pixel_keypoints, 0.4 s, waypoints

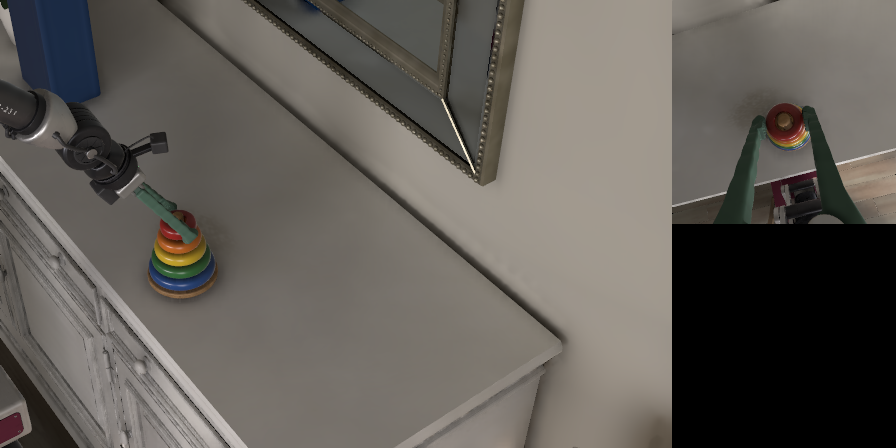R -250 -5 1760, 42 45 79, 54 57 -61, 56. Camera 1320, 3 -73 -68

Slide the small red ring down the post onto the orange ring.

R299442501332476500352515502
